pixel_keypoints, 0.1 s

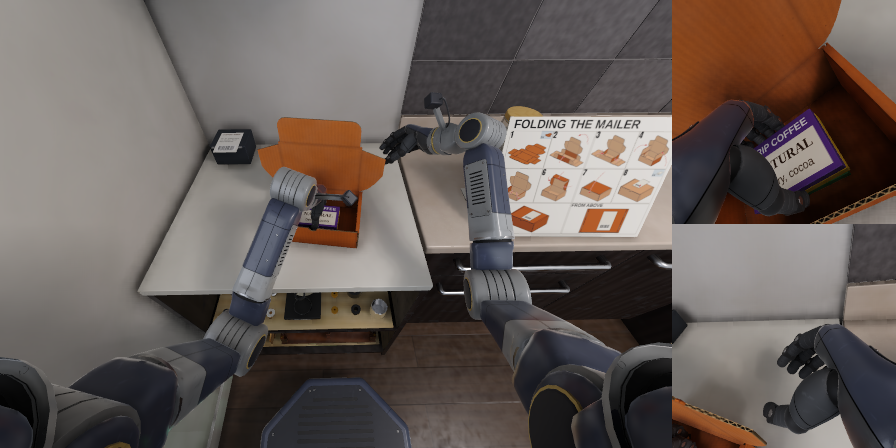R 132 -187 661, -71 38 59, 12 -76 64, 44, tips 15 18 125, 21 76 125, 4 76 125, -13 77 121, -27 79 109. L -48 -21 685, 0 62 78, -13 78 -62, 70, tips 15 -5 124, 21 -89 125, 4 -90 125, -13 -90 121, -27 -87 109. Base. Camera 554, 0 -63 -78

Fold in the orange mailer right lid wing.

R582361512541413507541389514t500500500i501500500m500500499r500499500l499500500 L479442509479505514483475500t501486500i500506500m500504500r500503500l500500500 B500500500
